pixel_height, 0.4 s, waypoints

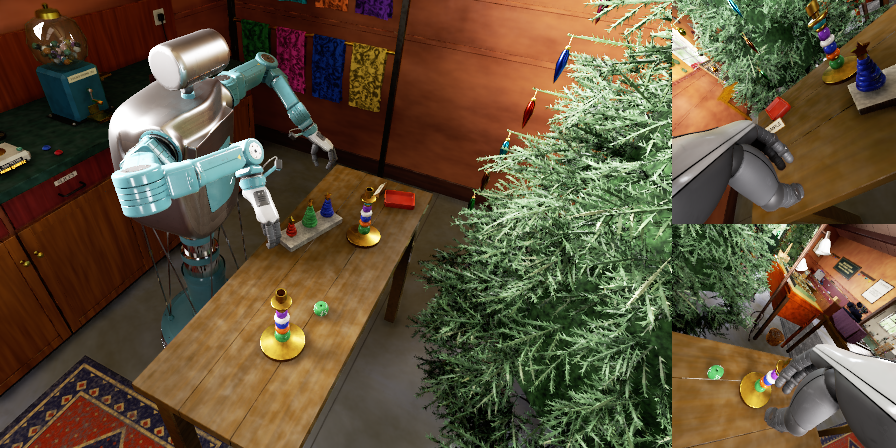R -131 741 820, 0 100 1, 44 1 -90, 30, tips 15 24 124, 23 69 125, 7 70 125. L 1 906 1453, 0 100 0, -98 0 21, 30, tips 15 -24 124, 24 -69 126, 6 -69 125. Base. Camera 1010, 4 64 77, 100 -6 0

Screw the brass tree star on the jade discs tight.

R260245283499500500499t500500500i500500500m500500500 L322163104500500500499t500501500i500500500m500500500 B500500500
